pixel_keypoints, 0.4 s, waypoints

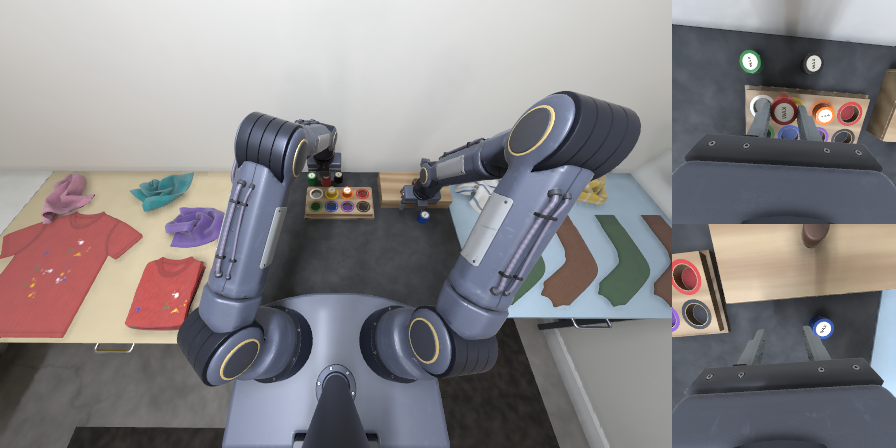R 266 -63 801, 0 30 95, 100 1 0, 53. L -38 -178 842, 0 31 95, 100 1 -1, 37. Base. Head 0 60. Camera 1552, 0 -50 -87

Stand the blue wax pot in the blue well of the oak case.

R603458517578479515600479514 L516406495520433496508433496 B500500500
